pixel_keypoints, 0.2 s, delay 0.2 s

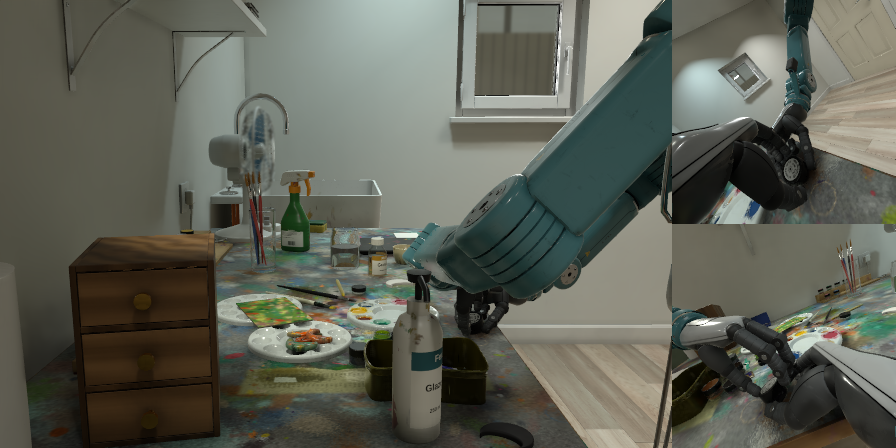R 236 173 1043, -42 58 -70, -88 -8 47, 13, tips 16 25 124, 16 65 125, 6 41 64. L 227 156 1029, 19 86 48, -35 51 -78, 48, tips 15 -15 125, 23 -78 125, 7 -79 125. Camera 1122, 0 -99 -17

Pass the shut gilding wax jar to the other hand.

R652582500640650503629647497t504540482i507461480m500500500 L626550499634657495630616505t500500500i500500500m500500500
